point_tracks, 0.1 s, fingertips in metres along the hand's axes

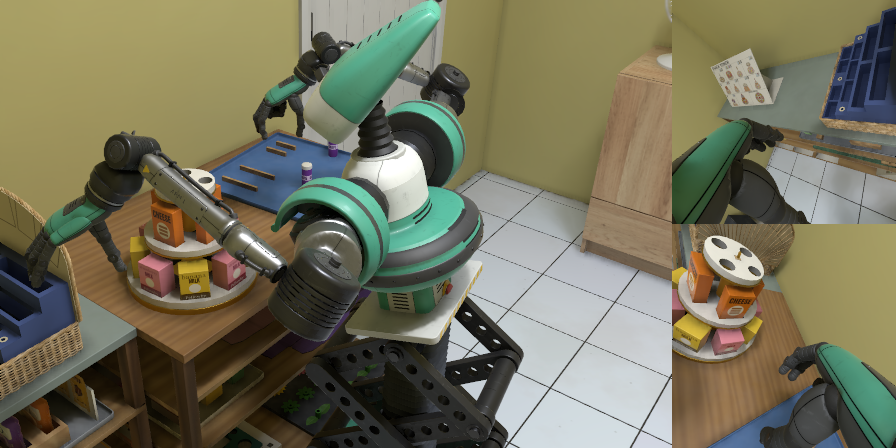R -127 -215 1771, -1 85 52, -99 5 -11, 66, tips 15 7 125, 24 87 125, 6 87 125, -10 40 66, -21 39 60. L -392 68 1161, -1 86 51, 99 -7 14, 96, tips 15 12 123, 21 -106 124, 4 -106 125, -13 -107 122, -28 -104 102. Base. Camera 1753, 2 -86 -52
0: (279.6, 82.5, 1.709)
1: (299.0, 130.6, 1.776)
2: (262.4, 131.9, 1.766)
3 thumb: (0.015, 0.007, 0.125)
4 index: (0.024, 0.087, 0.125)
5 middle: (0.006, 0.087, 0.125)
6 ring: (-0.010, 0.040, 0.066)
7 little: (-0.021, 0.039, 0.060)
10: (65.8, 198.5, 1.099)
11: (118.2, 264.0, 1.169)
12: (39.9, 270.2, 1.153)
13 thumb: (0.015, 0.012, 0.123)
14 index: (0.021, -0.106, 0.124)
15 middle: (0.004, -0.106, 0.125)
16 ring: (-0.013, -0.107, 0.122)
17 little: (-0.028, -0.104, 0.102)
base: (0.000, 0.000, 0.000)

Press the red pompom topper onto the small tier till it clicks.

0: (299.9, 82.1, 1.745)
1: (318.3, 129.3, 1.812)
2: (282.4, 130.4, 1.803)
3 thumb: (0.015, 0.006, 0.125)
5 middle: (0.006, 0.088, 0.125)
6 ring: (-0.010, 0.040, 0.067)
7 little: (-0.021, 0.038, 0.060)
10: (65.9, 198.5, 1.099)
11: (118.2, 264.1, 1.169)
12: (39.9, 270.2, 1.152)
